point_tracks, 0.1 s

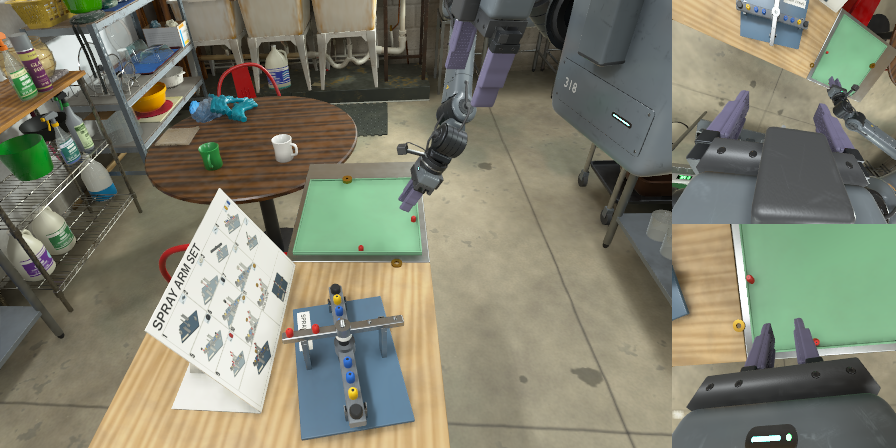R 190 -59 1193, -43 70 58, 3 -63 78, 30. L 182 -199 594, -8 70 71, -14 -71 69, 94. Base. Camera 1687, -8 -77 -63
0: (428.6, 167.5, 1.124)
1: (405.3, 206.8, 1.174)
2: (403.6, 196.2, 1.212)
10: (499.9, -20.2, 0.509)
11: (454.9, 57.6, 0.633)
12: (484.7, 98.2, 0.554)
base: (0.000, 0.000, 0.000)

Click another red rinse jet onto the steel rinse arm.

0: (433.7, 165.8, 1.158)
1: (410.3, 203.4, 1.210)
2: (409.4, 193.1, 1.248)
10: (499.8, -20.2, 0.508)
11: (454.8, 57.7, 0.633)
12: (484.7, 98.2, 0.554)
